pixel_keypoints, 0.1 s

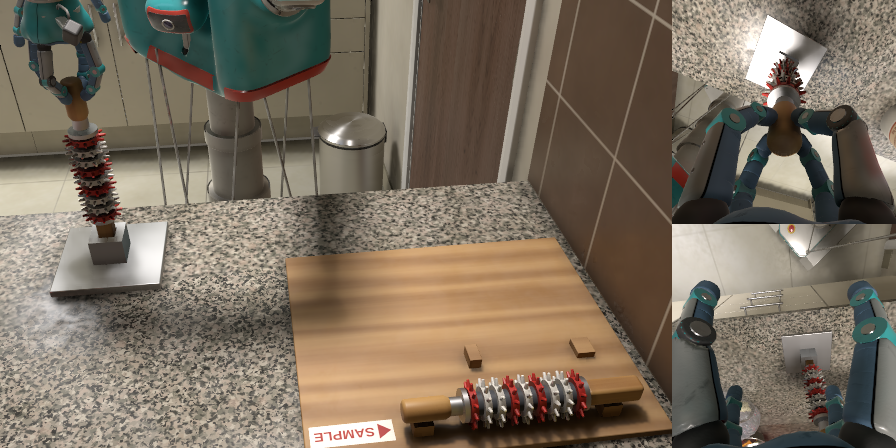R -431 -311 1089, 0 81 59, 71 41 -57, 126, tips 0 -73 123, 72 0 123, 0 72 123, -72 0 123. L -350 -177 915, 0 81 59, -21 57 -79, 22, tips 0 17 122, 17 0 122, 0 -18 122, -18 0 123. Base. Camera 1568, 0 -81 -59

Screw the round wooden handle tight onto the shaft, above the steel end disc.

R210113500 L216165500230304509247295491t500489494i481500489m500519489r521500488 B500500500
